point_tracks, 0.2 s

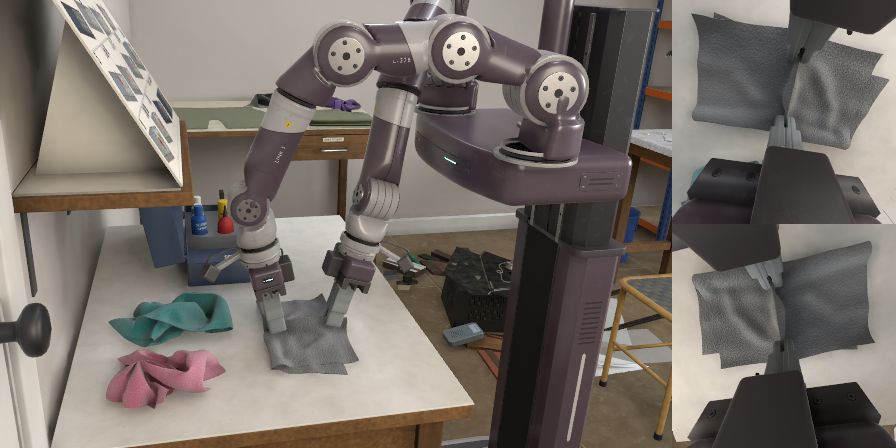R -5 163 1136, -32 91 25, -25 -33 91, 4. L -102 170 1112, 16 91 39, 26 34 -90, 3. Base. Camera 574, 3 -94 -35
0: (354.6, 254.1, 1.106)
1: (333.8, 319.5, 1.126)
2: (330.5, 313.2, 1.147)
10: (260.7, 260.2, 1.066)
11: (276.3, 325.7, 1.102)
12: (273.9, 319.2, 1.123)
base: (0.000, 0.000, 0.000)

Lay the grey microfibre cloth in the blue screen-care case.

0: (356.2, 241.8, 1.100)
1: (335.4, 307.7, 1.119)
2: (332.0, 301.6, 1.141)
10: (261.8, 248.3, 1.059)
11: (277.5, 314.1, 1.097)
12: (275.3, 308.7, 1.115)
